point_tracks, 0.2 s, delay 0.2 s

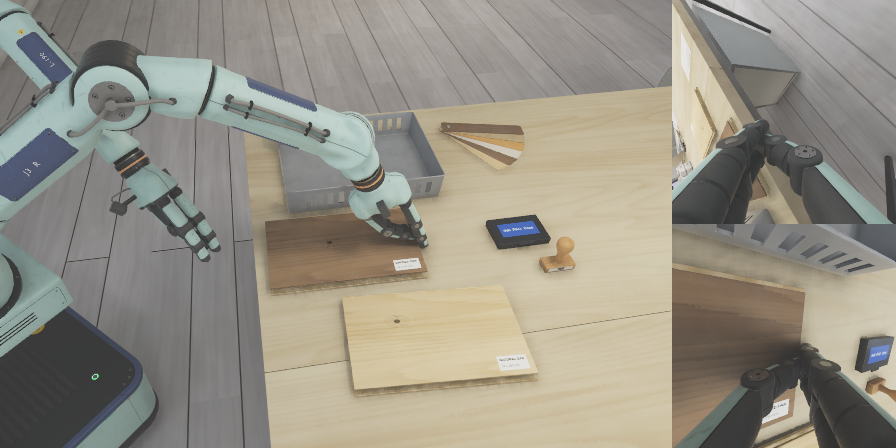R 137 26 1056, 43 59 68, 89 -41 -20, 0, tips 0 22 172, 15 29 192, -15 28 191. L -276 41 1029, 53 79 29, -65 16 75, 0, tips 0 -26 171, 15 -30 191, -15 -29 190. Camera 777, 1 -71 -70
0: (381.0, 198.9, 0.973)
1: (398.5, 237.9, 1.058)
2: (407.6, 233.8, 1.054)
3: (0.000, 0.022, 0.172)
4: (0.015, 0.029, 0.192)
5: (-0.015, 0.028, 0.191)
10: (155.9, 194.2, 0.994)
11: (192.3, 244.4, 1.037)
12: (196.8, 243.0, 1.022)
13: (0.000, -0.026, 0.171)
14: (0.015, -0.030, 0.191)
15: (-0.015, -0.029, 0.190)

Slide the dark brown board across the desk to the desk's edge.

0: (355.6, 200.1, 0.963)
1: (369.4, 241.6, 1.049)
2: (378.8, 238.2, 1.046)
3: (0.000, 0.041, 0.156)
4: (0.015, 0.022, 0.190)
5: (-0.015, 0.019, 0.190)
10: (157.2, 196.3, 0.999)
11: (193.4, 246.2, 1.041)
12: (198.0, 244.9, 1.026)
13: (0.000, -0.038, 0.159)
14: (0.015, -0.017, 0.190)
15: (-0.015, -0.015, 0.189)
